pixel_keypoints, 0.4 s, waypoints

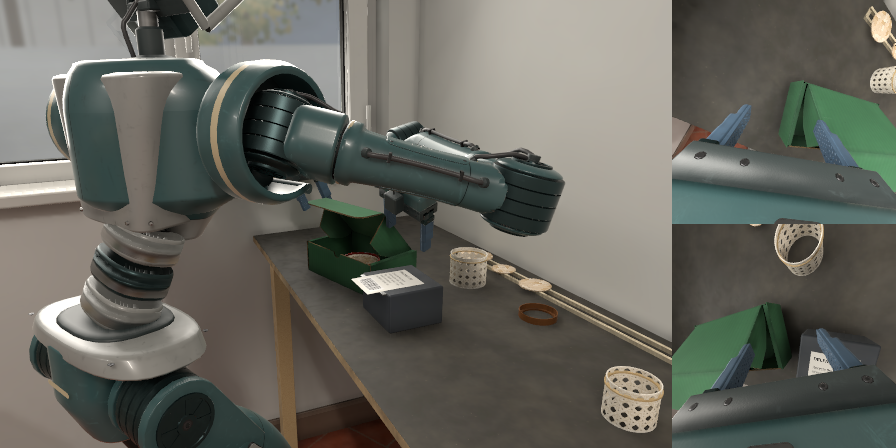R 143 17 1029, 10 76 64, 61 46 -65, 88. L -47 -48 1258, 39 87 29, 62 -2 -78, 88. Base. Camera 454, -2 -96 -29

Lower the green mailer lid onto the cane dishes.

R554453516541517506582546495 L460420483489492489461485493 B500500500
